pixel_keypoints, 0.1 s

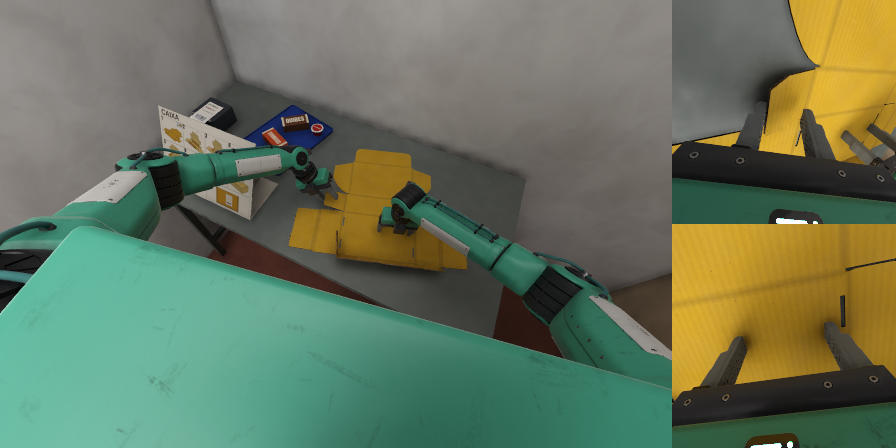R 195 21 909, 1 40 92, 99 13 -7, 89. L -24 -93 950, 49 48 72, 86 -13 -50, 39. Base. Camera 817, 0 -49 -87

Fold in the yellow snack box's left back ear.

R564489513539508511574515512 L476422483500453488488457482 B500500500
